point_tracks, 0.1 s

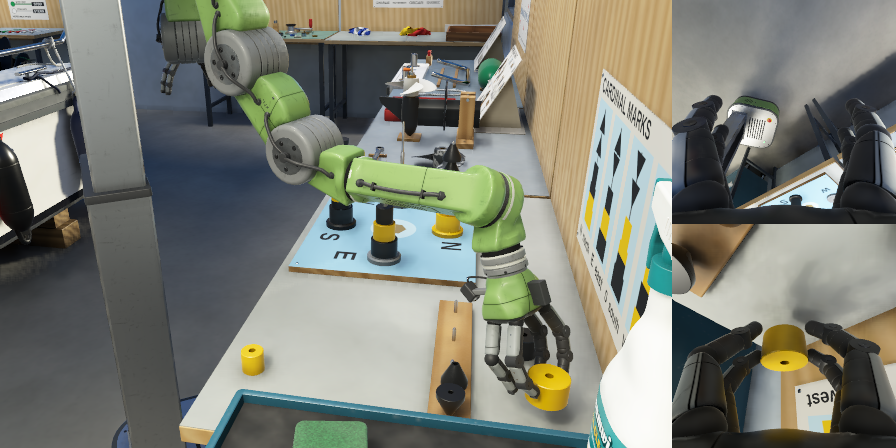R 273 207 835, 28 96 6, 78 -26 57, 44, tips 19 -30 147, 18 30 146, -18 33 147, -18 -32 147. L -429 -405 1798, 1 92 40, 81 -24 53, 126, tips 18 74 147, 18 -74 147, -18 -74 147, -18 74 147. Base. Camera 598, -1 -92 -40
0: (511.8, 291.2, 0.827)
1: (520.5, 384.7, 0.816)
2: (548.6, 365.5, 0.853)
3: (0.019, -0.030, 0.147)
4: (0.018, 0.030, 0.146)
5: (-0.018, 0.033, 0.147)
6: (-0.018, -0.032, 0.147)
10: (184.5, 43.2, 1.750)
11: (211.9, 82.4, 1.837)
12: (165.3, 88.6, 1.759)
13: (0.018, 0.074, 0.147)
14: (0.018, -0.074, 0.147)
15: (-0.018, -0.074, 0.147)
16: (-0.018, 0.074, 0.147)
base: (0.000, 0.000, 0.000)

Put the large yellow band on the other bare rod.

0: (508.9, 284.8, 0.834)
1: (518.1, 377.3, 0.823)
2: (545.5, 358.4, 0.860)
3: (0.019, -0.030, 0.146)
5: (-0.018, 0.024, 0.145)
6: (-0.018, -0.025, 0.145)
10: (184.5, 43.2, 1.750)
11: (211.9, 82.4, 1.837)
12: (165.3, 88.6, 1.760)
